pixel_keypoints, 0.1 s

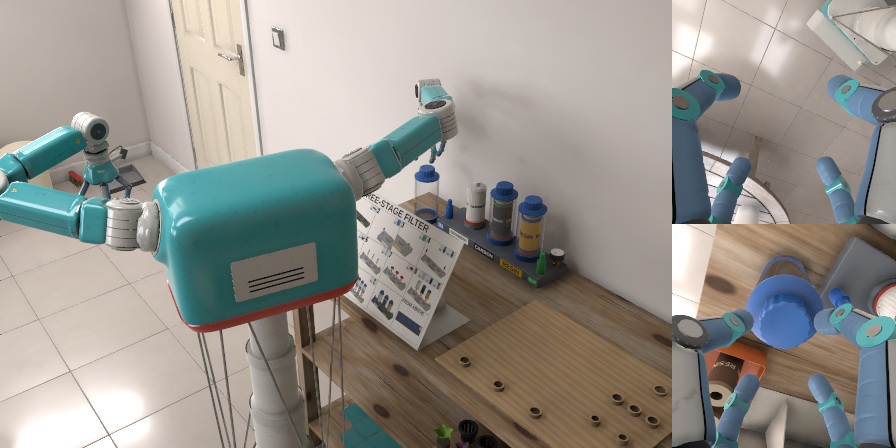R 286 -217 2315, 5 85 52, 26 49 -83, 60, tips 0 -37 123, 36 0 123, 0 36 123, -37 0 123. L -585 -50 1897, 4 85 52, 95 -19 23, 80, tips 0 46 123, 47 0 123, 0 -47 123, -46 0 123. Base. Camera 1259, -5 -85 -52

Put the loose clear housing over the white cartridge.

R590349503585393505595410501t500500500i500500500m500500500r500500500 L263407500t500499500i500500500m500500500r500500500 B500500500
